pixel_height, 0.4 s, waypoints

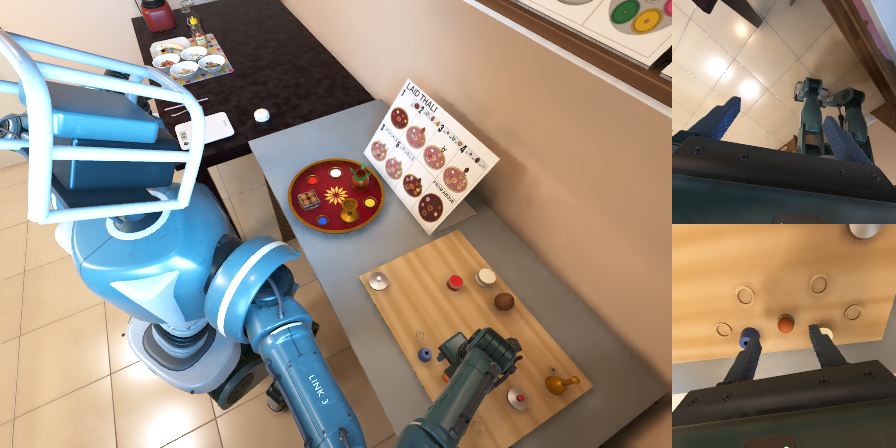R 253 776 127, -1 100 0, 52 1 -85, 65. L -498 610 669, 0 100 0, 85 0 -52, 110. Base. Camera 848, -1 82 57, 100 1 0

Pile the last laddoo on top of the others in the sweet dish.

R453373065500500500500 L161152238 B500500500
